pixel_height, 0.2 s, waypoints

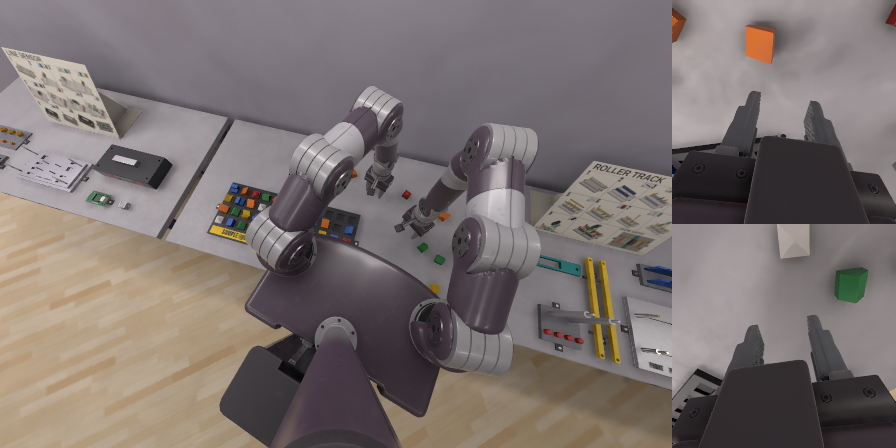R 281 811 289, 0 100 1, 60 1 -80, 48. L 159 811 459, 0 100 0, 79 0 -61, 48. Base. Camera 884, 0 93 36, 100 0 0

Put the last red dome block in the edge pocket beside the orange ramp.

R422228078500483499500 L387189073500502499500
